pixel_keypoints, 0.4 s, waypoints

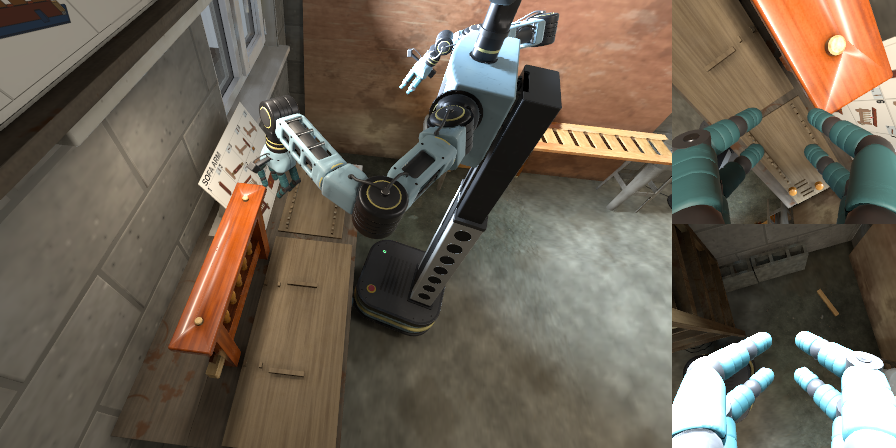R 303 -588 1369, -46 39 80, 37 -73 58, 19, tips 18 -18 131, 19 18 131, -19 17 131, -19 -17 131. L -157 -105 863, -16 60 78, -76 -58 28, 38, tips 18 27 131, 19 -26 131, -19 -26 131, -19 27 131. Base. Camera 1742, 5 -60 -80

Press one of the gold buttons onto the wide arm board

R588261500t500500500i500500500m500500500r500499500 L470364607460402601471423592t500501500i500498500m500498500r500501500 B500500500
